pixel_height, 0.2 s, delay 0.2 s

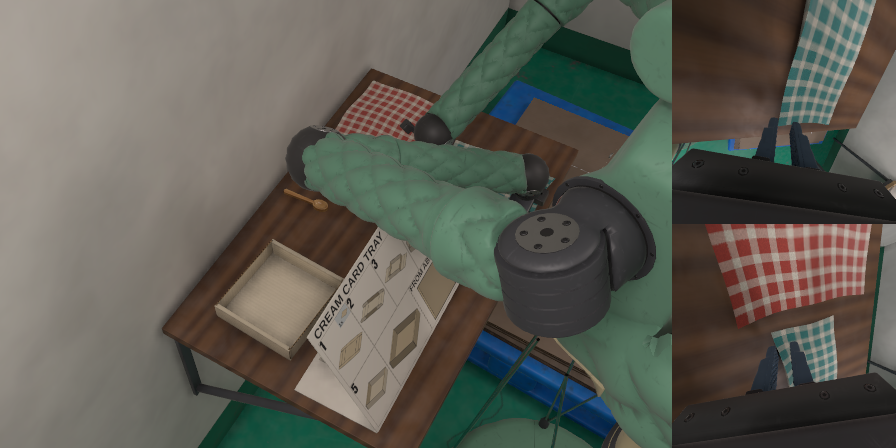R 245 1485 1266, 19 91 36, 41 -41 82, 18. L 435 1484 1148, 21 91 36, 48 -42 77, 18. Base. Camera 1534, 0 81 59, 100 1 0

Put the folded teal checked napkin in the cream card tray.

R447149067481471501500 L520195068501531514500 B500500500
